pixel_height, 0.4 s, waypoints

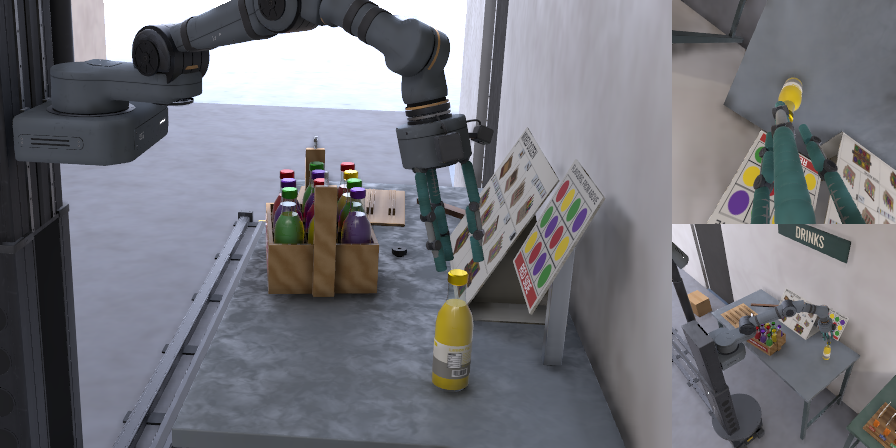R 186 457 1263, 23 96 -14, -93 26 27, 50. Base. Camera 660, 1 31 95, 100 -3 0

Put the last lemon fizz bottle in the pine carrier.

R459282162 B500500500
